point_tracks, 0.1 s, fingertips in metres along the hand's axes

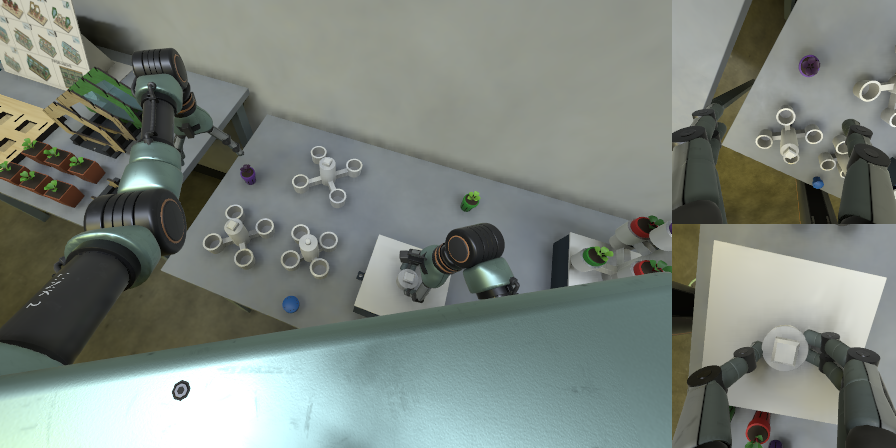R 176 134 706, -26 42 87, 12 -88 46, 41, tips 0 -29 145, 12 29 147, -12 29 147. L -325 -179 751, 0 45 89, 99 -13 7, 126, tips 0 75 145, 12 -74 147, -12 -74 147. Base. Head -9 63. Camera 1500, 0 -45 -89
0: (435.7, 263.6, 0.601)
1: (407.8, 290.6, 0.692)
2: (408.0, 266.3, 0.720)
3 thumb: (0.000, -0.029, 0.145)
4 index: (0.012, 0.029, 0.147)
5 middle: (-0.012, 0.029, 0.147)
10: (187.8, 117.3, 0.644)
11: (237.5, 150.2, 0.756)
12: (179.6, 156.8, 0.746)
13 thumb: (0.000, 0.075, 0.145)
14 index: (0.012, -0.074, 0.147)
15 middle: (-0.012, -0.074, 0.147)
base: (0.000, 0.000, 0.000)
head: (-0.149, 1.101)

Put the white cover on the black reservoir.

0: (435.4, 264.7, 0.604)
1: (407.6, 288.4, 0.698)
2: (407.8, 270.0, 0.719)
3 thumb: (0.000, -0.002, 0.135)
4 index: (0.012, 0.007, 0.140)
5 middle: (-0.012, 0.007, 0.140)
10: (187.9, 117.3, 0.643)
11: (237.5, 150.2, 0.755)
12: (179.6, 156.8, 0.745)
